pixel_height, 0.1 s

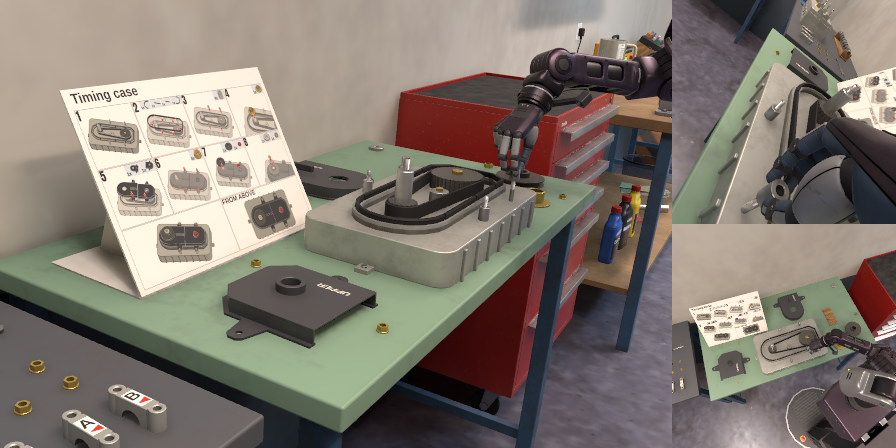R 349 334 1311, 1 100 -3, -72 -2 -69, 9, tips 13 28 104, 20 50 105, 5 50 105, -9 35 47, -18 35 43. Base. Camera 455, 2 33 94, 100 -7 0

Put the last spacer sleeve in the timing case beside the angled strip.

R515171115500500500491t501512496i498493497m500494497r500500500l500500500 B500500500
